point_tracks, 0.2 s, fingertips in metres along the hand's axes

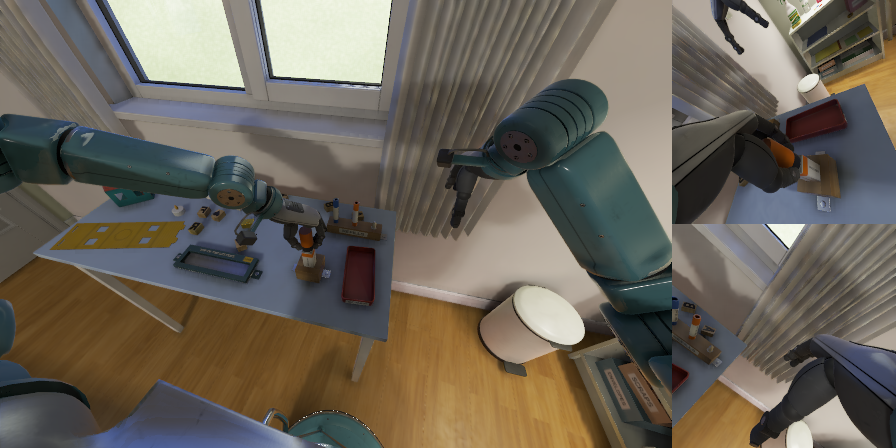R 238 -46 453, 0 69 73, 29 -70 66, 96, tips 15 -12 123, 21 106 124, 4 106 125. L -70 48 534, 0 69 73, -93 26 -25, 21, tips 14 -30 124, 24 -65 125, 6 -66 125. Base. Camera 545, 0 -69 -73
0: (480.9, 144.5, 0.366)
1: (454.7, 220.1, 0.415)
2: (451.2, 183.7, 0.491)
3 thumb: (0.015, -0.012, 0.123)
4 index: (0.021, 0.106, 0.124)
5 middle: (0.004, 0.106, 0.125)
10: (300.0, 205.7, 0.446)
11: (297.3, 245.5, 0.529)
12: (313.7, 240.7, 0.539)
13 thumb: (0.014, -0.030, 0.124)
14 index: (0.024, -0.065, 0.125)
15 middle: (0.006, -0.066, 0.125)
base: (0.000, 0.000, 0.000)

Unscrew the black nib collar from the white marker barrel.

0: (481.0, 144.2, 0.365)
1: (454.7, 219.9, 0.414)
2: (451.2, 183.5, 0.491)
10: (300.1, 205.3, 0.447)
11: (301.1, 245.5, 0.529)
12: (310.1, 240.0, 0.540)
13 thumb: (0.017, -0.048, 0.118)
14 index: (0.023, -0.056, 0.122)
15 middle: (0.005, -0.058, 0.122)
